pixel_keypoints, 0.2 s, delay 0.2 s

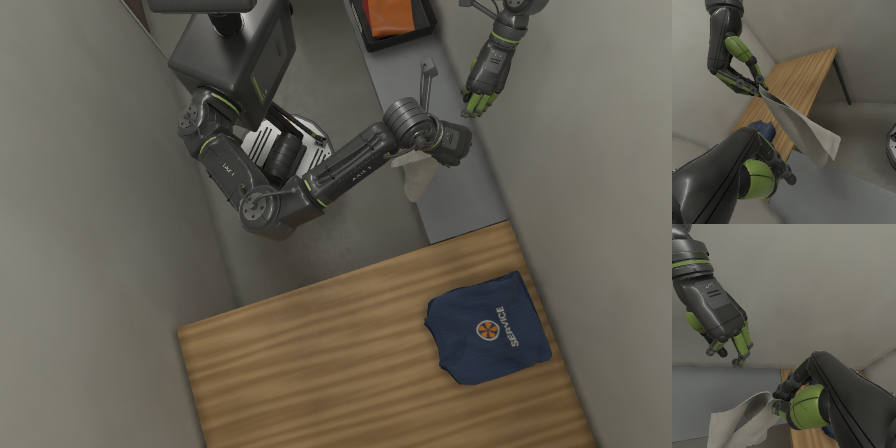R 232 -182 774, 4 -12 99, 98 20 -2, 0, tips 15 38 125, 22 50 126, 8 47 125, -13 47 122, -28 49 109. L 309 -311 847, 0 12 99, 32 -94 11, 0, tips 11 -65 112, 20 -40 122, 4 -90 125, -12 -91 122, -27 -91 108. Base. Camera 1218, 0 -13 -99

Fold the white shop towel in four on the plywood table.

R621360499598370499610373499t505538480i497478490m497491495r500500500l500500500 L649259500629296500627308500t509490494i499511494m500501500r500500500l500499500 B509496484
